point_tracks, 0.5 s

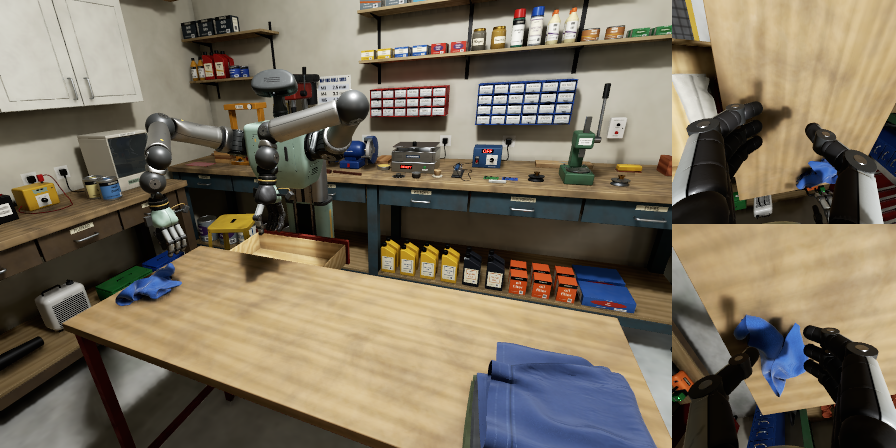R -568 82 1200, 6 92 38, 83 16 -53, 52, tips 0 -39 145, 23 31 147, 0 31 147, -23 31 147. L -231 14 1178, -3 98 19, -42 16 -89, 50, tips 0 34 145, 23 -33 146, 0 -33 146, -23 -33 146. Base. Camera 1463, -5 -93 -37
0: (160.9, 214.2, 1.155)
1: (163.6, 244.8, 1.219)
2: (175.6, 249.0, 1.181)
3: (0.000, -0.039, 0.145)
4: (0.023, 0.031, 0.147)
5: (0.000, 0.031, 0.147)
6: (-0.023, 0.031, 0.147)
10: (266.4, 191.5, 1.155)
11: (260.2, 228.9, 1.147)
12: (272.6, 225.4, 1.209)
13: (0.000, 0.034, 0.145)
14: (0.023, -0.033, 0.146)
15: (0.000, -0.033, 0.146)
16: (-0.023, -0.033, 0.146)
base: (0.000, 0.000, 0.000)

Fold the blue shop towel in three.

0: (165.3, 234.5, 1.152)
1: (170.0, 264.2, 1.216)
2: (177.6, 269.1, 1.178)
3: (0.000, -0.029, 0.145)
4: (0.023, 0.028, 0.147)
5: (0.000, 0.027, 0.146)
6: (-0.023, 0.027, 0.146)
10: (266.5, 191.5, 1.155)
11: (260.2, 228.9, 1.147)
12: (272.7, 225.4, 1.210)
13: (0.000, 0.035, 0.145)
16: (-0.023, -0.033, 0.147)
